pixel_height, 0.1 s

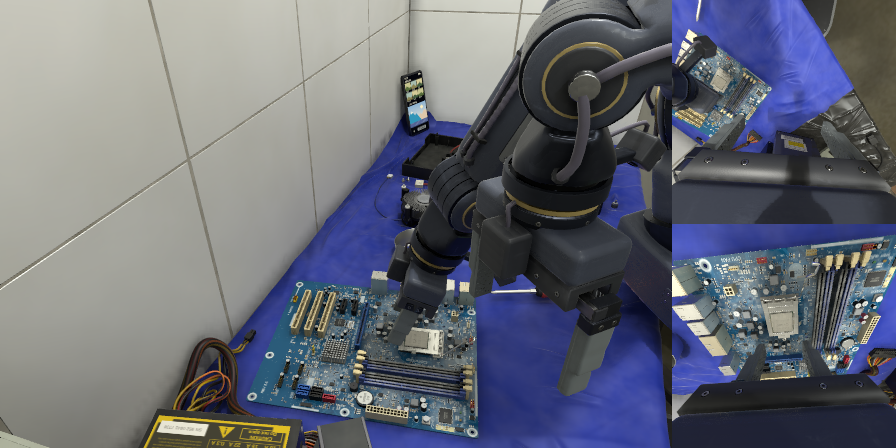R 63 503 497, -31 95 7, -23 0 -97, 52. L 144 315 300, 0 100 0, 35 0 -94, 110. Camera 546, -3 56 83, 100 5 0

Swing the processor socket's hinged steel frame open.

R398321039 L521325231500500500500
